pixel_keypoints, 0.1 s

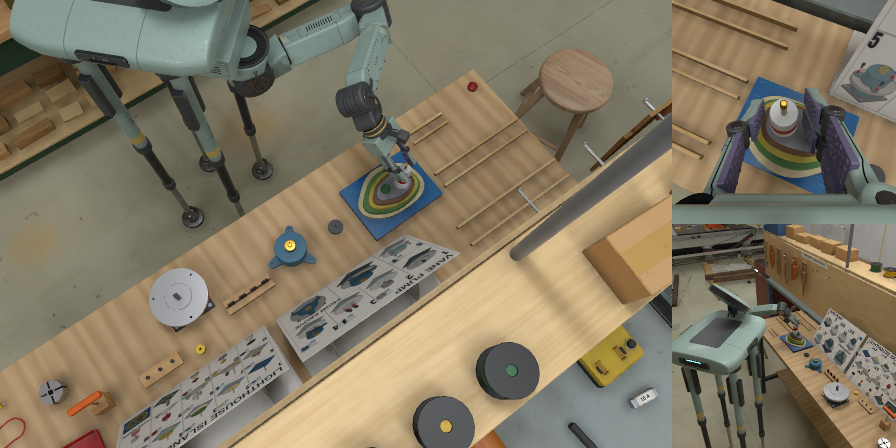R 175 -144 1365, 54 56 63, -52 81 -28, 42. Base. Camera 1412, 1 -32 -95

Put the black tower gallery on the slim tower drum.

R544365495572398496560426496 B500500500
